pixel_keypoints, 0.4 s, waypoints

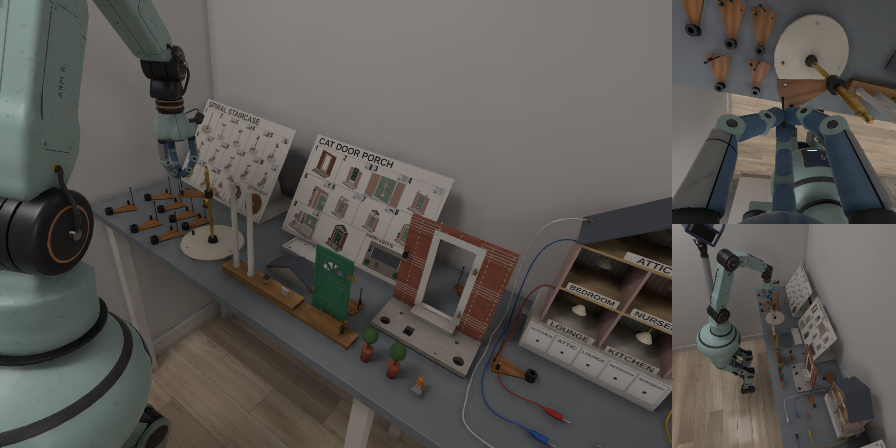R -389 -130 923, -8 86 50, 61 44 -66, 0, tips 0 -8 146, 7 4 146, -7 4 146. Base. Camera 1418, 10 -85 -52

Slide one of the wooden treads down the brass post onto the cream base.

R341388537345452537348458533t500508496i490494494m511494493 B500500500
